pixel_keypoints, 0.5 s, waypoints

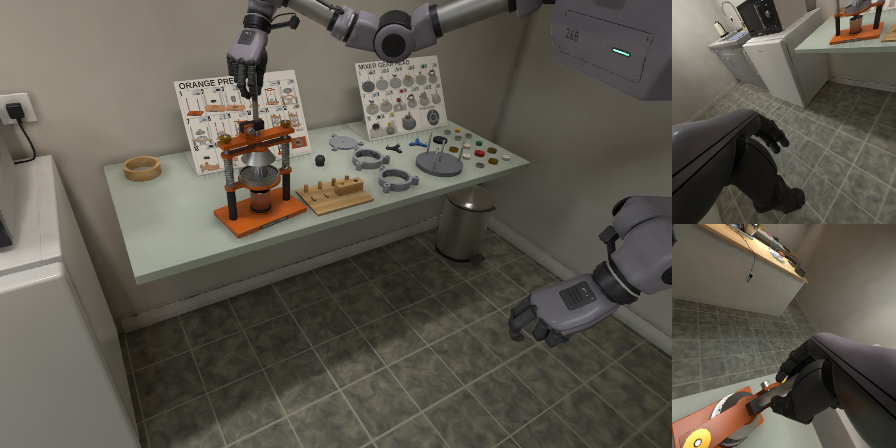R -196 -318 1010, -6 81 58, -29 55 -79, 18, tips 15 30 124, 22 64 125, 5 64 125, -11 40 66, -27 38 59. L 343 175 704, 5 70 72, 99 -10 3, 59, tips 15 -9 124, 24 -84 125, 5 -84 126, -11 -40 66, -27 -37 60. Base. Camera 1479, 6 -81 -58

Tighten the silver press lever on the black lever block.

R416224501421300496416305506t501503500i499491500m500492500r500501500l500500500 L725591500723649500680657500t500500500i500500500m500500500r500499499l500500500 B500500500
